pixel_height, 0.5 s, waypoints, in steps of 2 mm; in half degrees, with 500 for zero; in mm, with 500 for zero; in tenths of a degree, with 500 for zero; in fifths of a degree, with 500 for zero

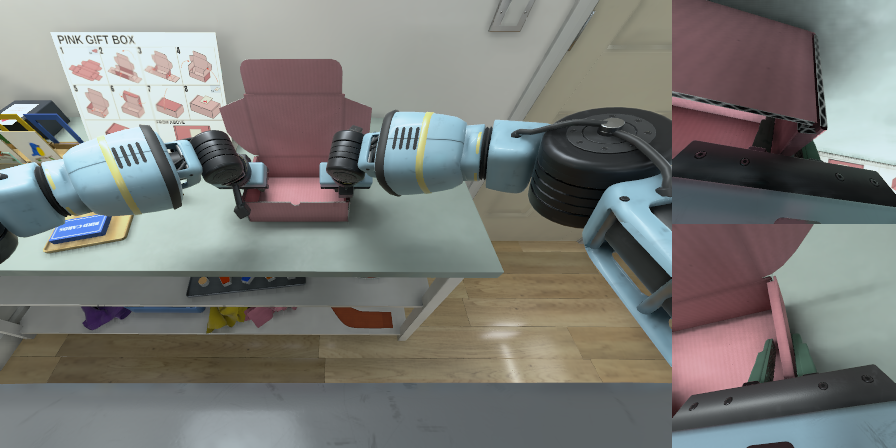R 20 463 467, -1 86 51, 100 0 1, 24. L -208 462 467, 0 85 52, -100 0 -1, 24. Base. Head 0 53. Camera 1286, 0 80 60, 100 0 0

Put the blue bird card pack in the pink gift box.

R344172444500499500508 L246174441501501499500 B500500500
